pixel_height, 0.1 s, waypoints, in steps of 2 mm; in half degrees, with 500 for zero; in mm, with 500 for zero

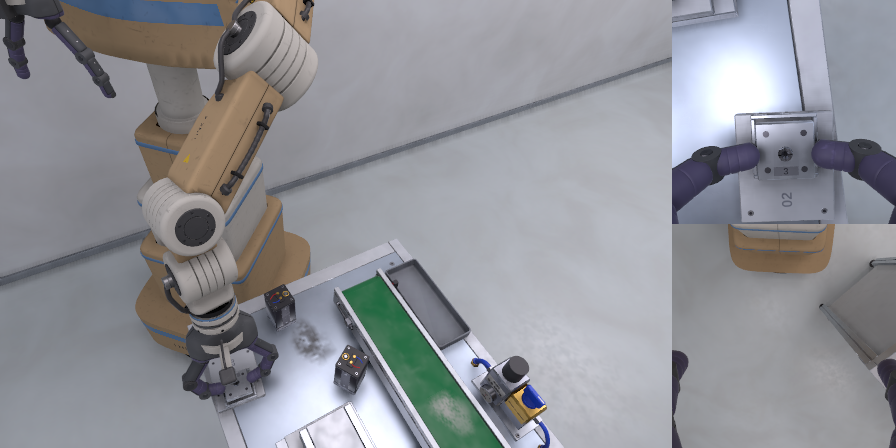R -389 345 571, 0 100 0, 96 0 -29, 126, tips 0 -74 146, 0 74 147. L -120 639 230, 9 97 -23, -93 -1 -38, 31, tips 0 25 131, 0 -23 131. Camera 1461, 3 75 66, 100 -4 0

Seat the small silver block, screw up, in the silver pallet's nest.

R063078558 L237386408500500500485t500495498i500507497
